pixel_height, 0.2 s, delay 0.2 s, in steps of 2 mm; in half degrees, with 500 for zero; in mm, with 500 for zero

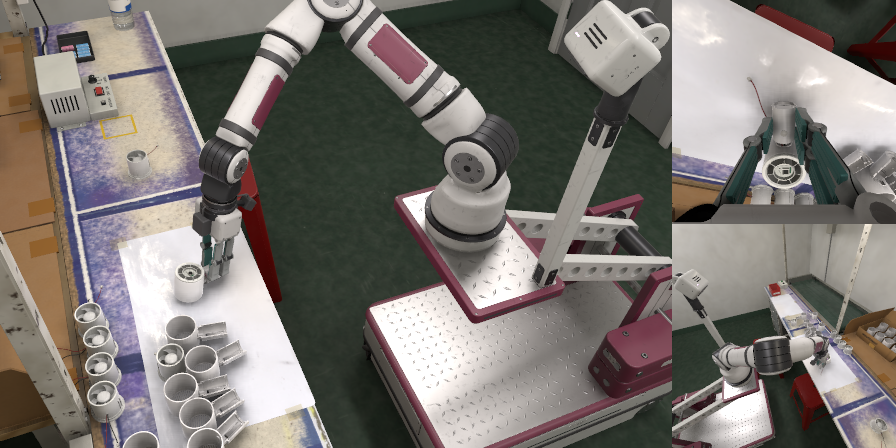R -208 986 847, -15 98 -15, 70 0 -71, 27. Camera 1778, 3 71 70, 100 -4 0

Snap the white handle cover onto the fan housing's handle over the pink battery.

R208262402516500484494
